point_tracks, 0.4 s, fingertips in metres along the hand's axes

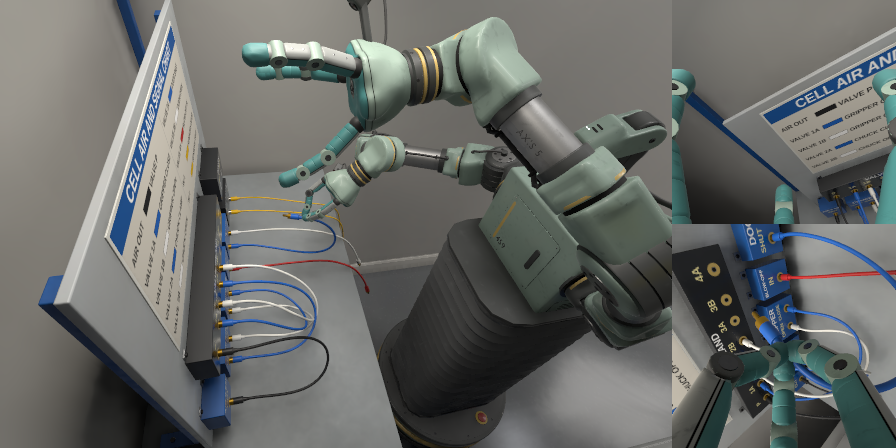R -71 -24 856, -76 57 31, 61 79 7, 0, tips 0 -3 145, 5 5 148, -6 3 148. L -69 -129 376, -97 22 -7, -21 -73 65, 142, tips 0 82 147, 71 -41 147, -71 -41 147. Base. Camera 1732, 8 -67 -74
0: (343.6, 184.1, 0.818)
1: (304.1, 210.0, 0.855)
2: (309.0, 216.3, 0.857)
3 thumb: (0.000, -0.003, 0.145)
4 index: (0.005, 0.005, 0.148)
5 middle: (-0.006, 0.003, 0.148)
10: (377.6, 83.7, 0.384)
11: (265.8, 71.5, 0.428)
12: (279.5, 148.6, 0.323)
13 thumb: (0.000, 0.082, 0.147)
14 index: (0.071, -0.041, 0.147)
15 middle: (-0.071, -0.041, 0.147)
base: (0.000, 0.000, 0.000)

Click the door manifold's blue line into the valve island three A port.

0: (325.2, 197.5, 0.796)
1: (274.1, 211.4, 0.815)
2: (296.3, 235.4, 0.849)
3 thumb: (0.000, 0.031, 0.116)
4 index: (-0.037, -0.022, 0.095)
5 middle: (0.038, -0.021, 0.095)
10: (377.3, 83.9, 0.384)
11: (265.5, 71.6, 0.428)
12: (279.1, 148.8, 0.323)
